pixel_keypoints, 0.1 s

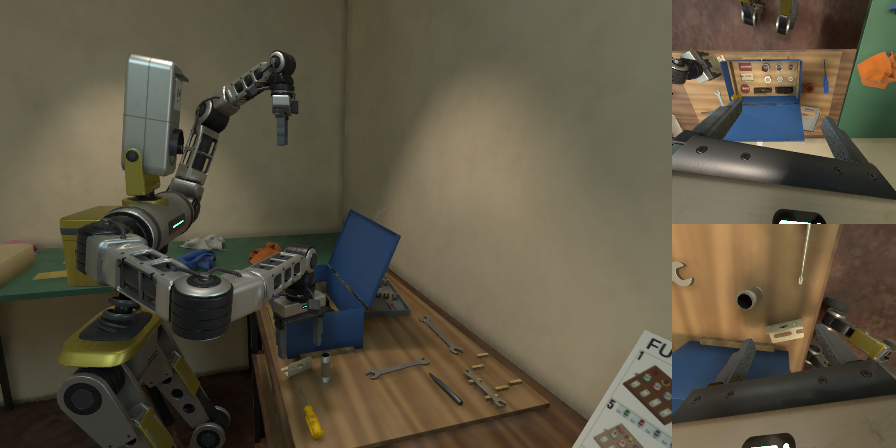R -83 279 885, -2 98 22, -79 12 -60, 84. L -153 -238 1109, -2 98 22, -6 -22 97, 110. Base. Camera 549, 2 -98 -22

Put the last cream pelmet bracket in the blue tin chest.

R463612502482675502443695502 B500500500
